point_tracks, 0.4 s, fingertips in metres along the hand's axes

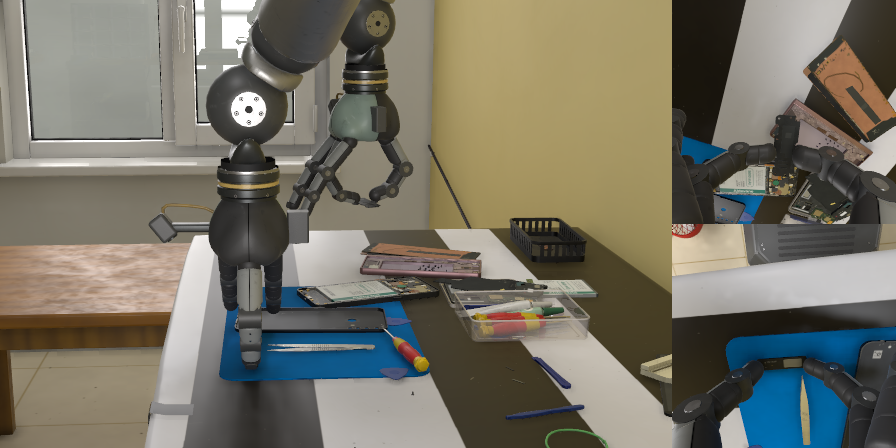R -84 116 981, 0 98 22, -7 -22 97, 37, tips 0 -29 145, 23 101 130, 0 26 146, -23 97 134. L 38 -28 1307, 0 97 23, 93 -8 35, 13, tips 0 16 128, 23 -91 138, 0 -14 131, -23 -91 138. Base. Camera 1051, 0 -97 -22
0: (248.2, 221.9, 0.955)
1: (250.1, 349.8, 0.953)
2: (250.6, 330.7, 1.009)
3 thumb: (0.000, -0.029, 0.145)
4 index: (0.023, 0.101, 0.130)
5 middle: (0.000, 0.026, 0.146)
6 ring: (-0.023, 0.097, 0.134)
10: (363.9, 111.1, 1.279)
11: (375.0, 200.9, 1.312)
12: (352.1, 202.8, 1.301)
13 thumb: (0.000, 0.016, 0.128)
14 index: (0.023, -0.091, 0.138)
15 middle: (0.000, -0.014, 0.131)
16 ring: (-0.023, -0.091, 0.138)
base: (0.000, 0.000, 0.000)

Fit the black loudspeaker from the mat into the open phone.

0: (248.3, 223.4, 0.955)
1: (249.9, 351.9, 0.952)
2: (250.6, 331.7, 1.011)
4 index: (0.023, 0.104, 0.128)
5 middle: (0.000, 0.030, 0.148)
6 ring: (-0.023, 0.101, 0.130)
10: (363.9, 111.0, 1.279)
11: (370.5, 201.1, 1.310)
12: (356.6, 202.3, 1.303)
13 thumb: (0.000, 0.015, 0.128)
14 index: (0.023, -0.092, 0.137)
15 middle: (0.000, -0.012, 0.130)
